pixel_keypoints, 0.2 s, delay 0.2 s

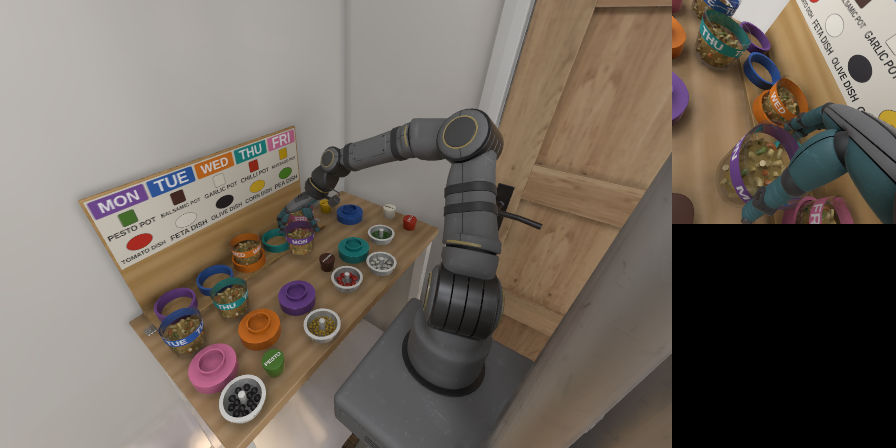R -100 14 832, 1 81 58, -100 3 -1, 81, tips 12 -10 103, 18 89 104, 3 84 105. Base. Camera 1486, -2 -82 -58

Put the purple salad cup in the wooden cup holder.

R433418409457481420421485412t500516504i499491503m501494500 B500500500
